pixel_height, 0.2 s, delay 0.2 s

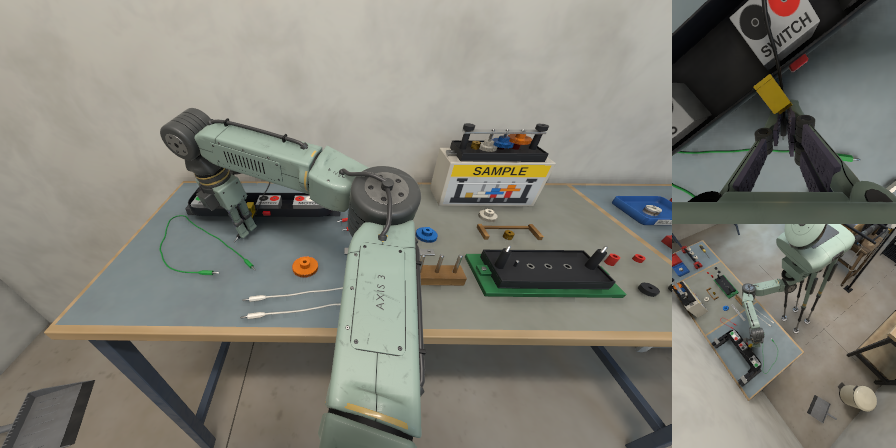R -224 412 521, 14 98 17, 80 -1 -61, 8. Base. Head 0 38. Camera 441, 0 61 79, 100 0 0

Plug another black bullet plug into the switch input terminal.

R241222041501498500492
